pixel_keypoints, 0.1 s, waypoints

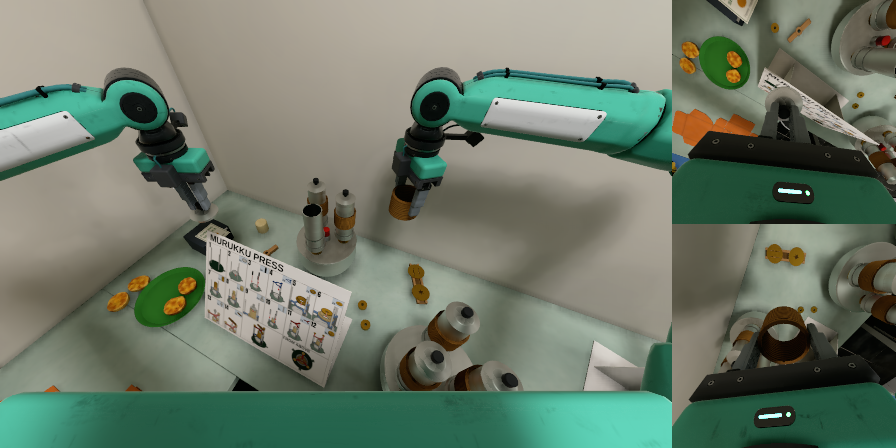R 158 -55 504, 0 69 73, 23 71 -67, 66. L -299 -45 489, 0 68 73, 100 2 -2, 16. Base. Head 0 47. Camera 718, 0 -68 -73

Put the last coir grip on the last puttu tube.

R546383533530441518548471539 L333393501367468500358468500 B500500500 E498501
